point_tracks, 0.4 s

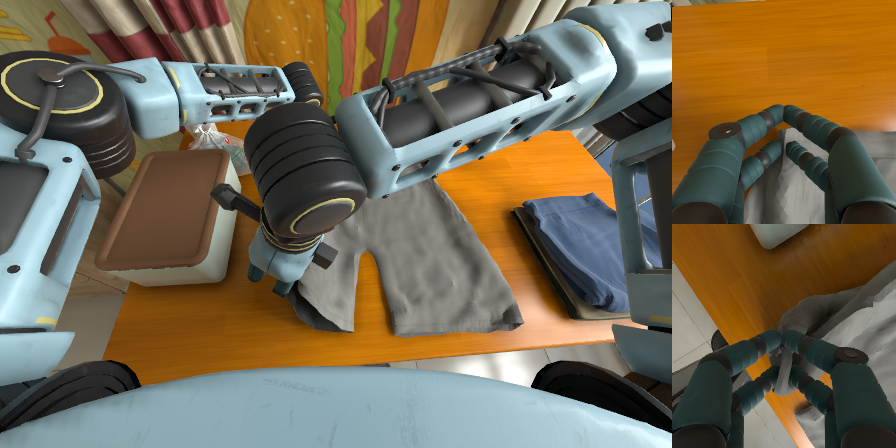R -76 58 363, -25 41 88, 44 -76 48, 0, tips 19 -9 130, 19 6 129, -19 8 130, -19 -7 130. L -62 -226 661, 0 3 100, 100 1 0, 0, tips 19 4 131, 19 -5 132, -19 -9 131, -19 8 130. Base. Head 0 58. Camera 535, 0 -53 -85
0: (290.0, 230.8, 0.258)
1: (278.6, 268.6, 0.358)
2: (286.0, 257.1, 0.368)
3: (0.019, -0.009, 0.130)
4: (0.019, 0.006, 0.129)
5: (-0.019, 0.008, 0.130)
6: (-0.019, -0.007, 0.130)
10: (305.9, 116.6, 0.541)
11: (315.2, 137.3, 0.661)
12: (307.6, 137.3, 0.661)
13: (0.019, 0.004, 0.131)
14: (0.019, -0.005, 0.132)
15: (-0.019, -0.009, 0.131)
16: (-0.019, 0.008, 0.130)
base: (0.000, 0.000, 0.000)
head: (0.000, 1.011)

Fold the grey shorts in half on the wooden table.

0: (287.5, 230.8, 0.258)
1: (277.0, 268.6, 0.358)
2: (284.4, 257.1, 0.368)
3: (0.019, 0.011, 0.119)
4: (0.019, -0.022, 0.111)
5: (-0.019, -0.022, 0.110)
6: (-0.019, 0.021, 0.111)
10: (304.8, 116.6, 0.541)
11: (314.4, 137.3, 0.661)
12: (306.8, 137.3, 0.661)
13: (0.019, -0.019, 0.117)
14: (0.019, 0.031, 0.105)
15: (-0.019, 0.024, 0.109)
16: (-0.019, -0.022, 0.110)
base: (-0.001, -0.025, 0.000)
